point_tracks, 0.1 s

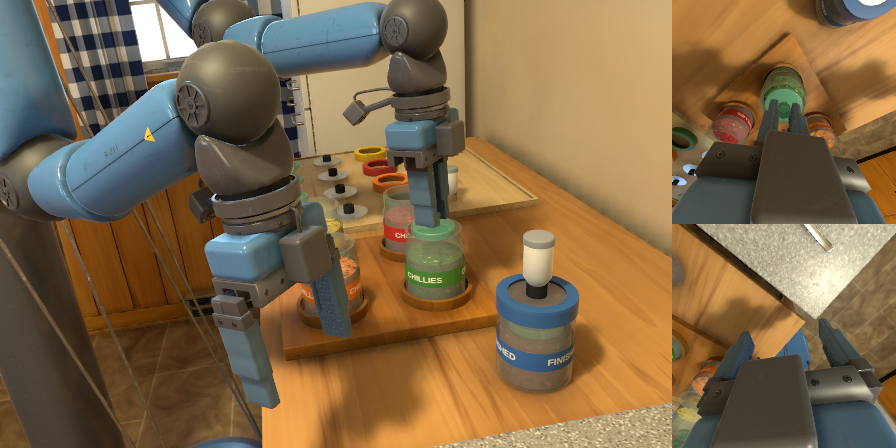R -30 111 475, 22 93 31, -57 38 -73, 94. L 121 -15 699, 15 92 35, -62 37 -69, 18. Base. Camera 410, -10 -91 -39
0: (264.3, 223.2, 0.438)
1: (337.6, 319.1, 0.517)
2: (255.6, 392.7, 0.434)
10: (421.4, 117.1, 0.657)
11: (422.9, 216.8, 0.686)
12: (438.1, 206.2, 0.712)
base: (0.000, 0.000, 0.000)

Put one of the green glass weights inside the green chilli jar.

0: (264.1, 222.9, 0.438)
1: (337.4, 318.8, 0.517)
2: (255.4, 392.3, 0.434)
10: (422.3, 134.7, 0.665)
11: (425.7, 231.1, 0.697)
12: (437.0, 222.8, 0.717)
